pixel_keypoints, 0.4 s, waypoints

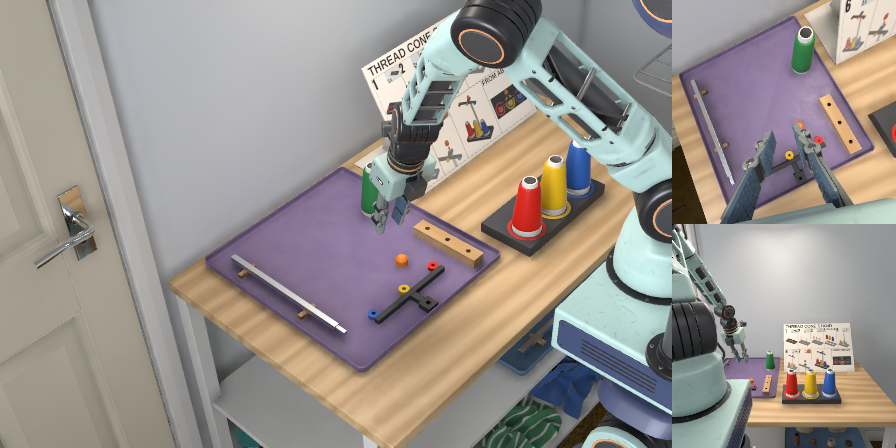R 98 -10 1762, -10 54 83, 83 -41 37, 32. Base. Camera 1287, -7 -76 -65

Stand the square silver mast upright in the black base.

R489487499469553496490532499 B500500500
